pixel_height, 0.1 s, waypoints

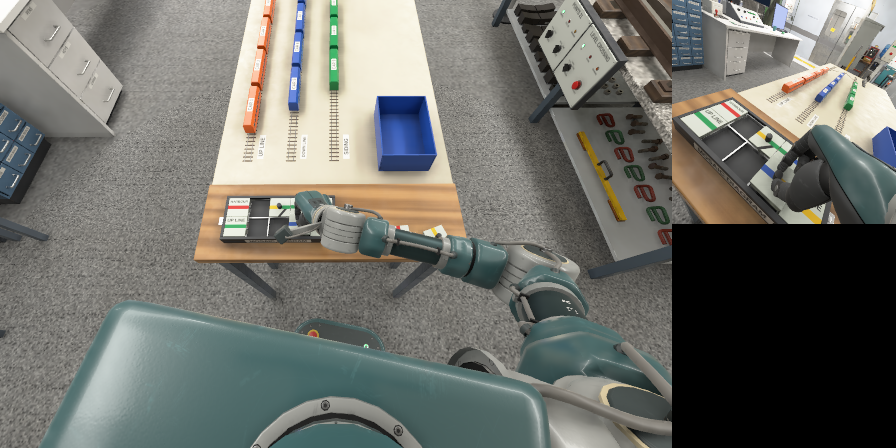R -92 615 282, -31 95 0, -28 -9 95, 3, tips 15 34 124, 16 58 125, 7 44 71, -10 40 64, -22 39 58. Base. Head 11 66. Camera 676, 0 91 41, 100 0 0

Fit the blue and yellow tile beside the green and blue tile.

R298221056502500498497t500503500i501498500m500500500r500500500l500500500 B500500500 E500499
